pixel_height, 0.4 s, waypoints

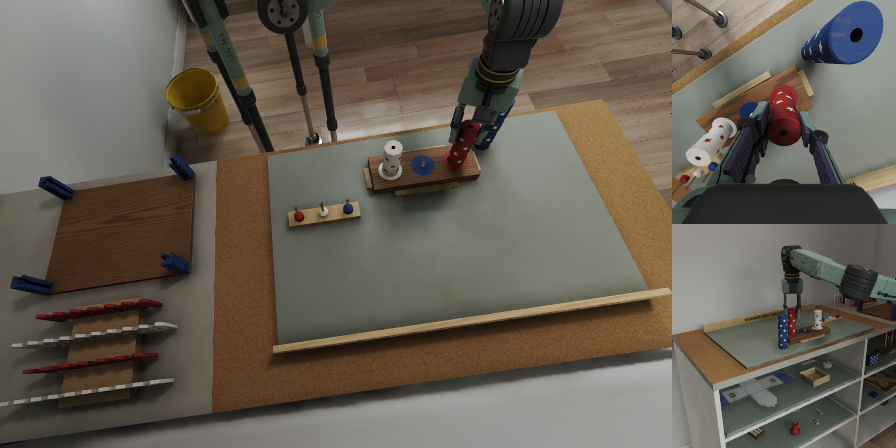R 224 545 428, 0 100 0, 93 0 -36, 36. Base. Camera 682, -7 92 40, 100 8 0

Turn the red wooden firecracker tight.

R467132136500603500492
